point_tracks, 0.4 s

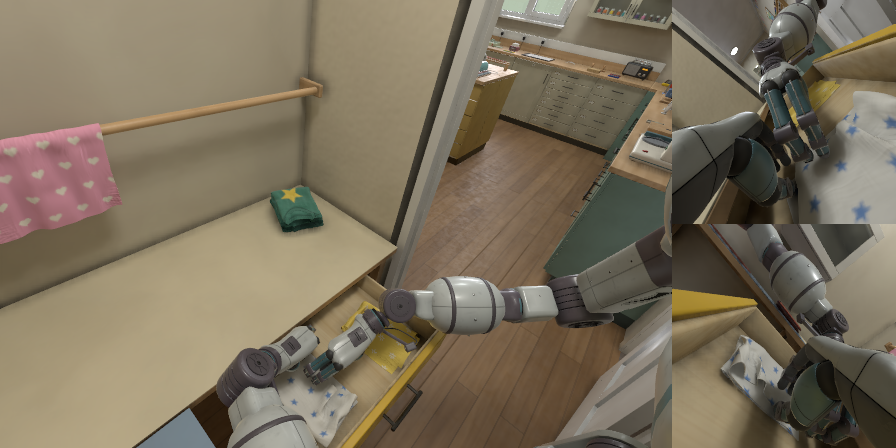R -37 368 826, -60 66 45, -58 3 -82, 19, tips 21 39 153, 30 79 154, 6 79 154. L -93 332 860, -8 45 89, -68 62 -38, 21, tips 20 -37 154, 30 -78 155, 6 -78 154. Base. Camera 1526, 12 -78 -61
0: (349.9, 347.1, 0.772)
1: (324.7, 368.1, 0.842)
2: (315.0, 374.3, 0.809)
3: (0.021, 0.039, 0.153)
4: (0.030, 0.079, 0.154)
5: (0.006, 0.079, 0.154)
10: (298.3, 345.6, 0.754)
11: (293.1, 357.6, 0.852)
12: (304.6, 345.5, 0.868)
13: (0.020, -0.037, 0.154)
14: (0.030, -0.078, 0.155)
15: (0.006, -0.078, 0.154)
base: (0.000, 0.000, 0.000)

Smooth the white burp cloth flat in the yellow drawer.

0: (349.7, 347.3, 0.773)
1: (325.1, 368.0, 0.845)
2: (314.2, 374.9, 0.809)
3: (0.023, 0.034, 0.154)
10: (303.9, 342.1, 0.765)
11: (298.4, 354.3, 0.864)
12: (309.7, 342.3, 0.880)
13: (0.023, -0.037, 0.153)
15: (0.006, -0.078, 0.155)
